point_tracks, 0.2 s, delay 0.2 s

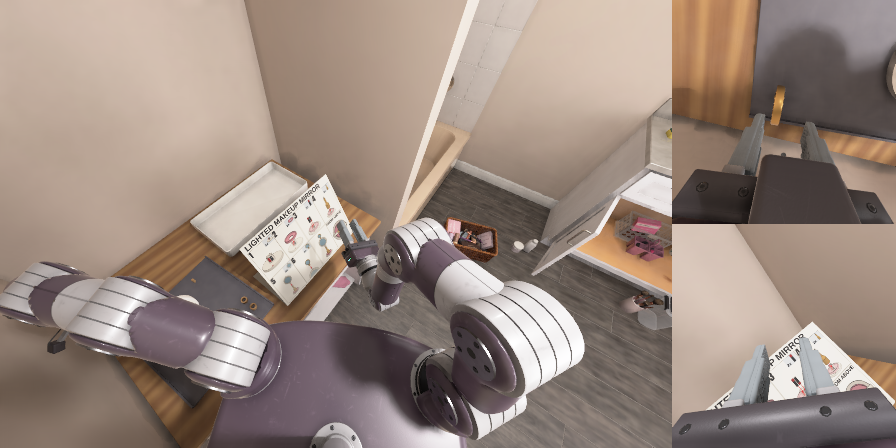R 34 4 738, -39 -80 46, 83 -9 55, 36. L -661 313 770, 0 58 82, 85 43 -30, 44. Base. Camera 933, 0 -58 -81
0: (364.6, 259.5, 0.683)
1: (338.9, 225.3, 0.723)
2: (354.0, 223.5, 0.753)
10: (89.9, 313.4, 0.672)
11: (127.3, 330.1, 0.760)
12: (115.0, 318.5, 0.780)
base: (0.000, 0.000, 0.000)

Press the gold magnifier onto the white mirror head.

0: (364.4, 259.4, 0.684)
1: (338.7, 225.2, 0.723)
2: (353.8, 223.5, 0.754)
10: (100.4, 314.1, 0.710)
11: (134.7, 330.1, 0.798)
12: (123.0, 318.8, 0.818)
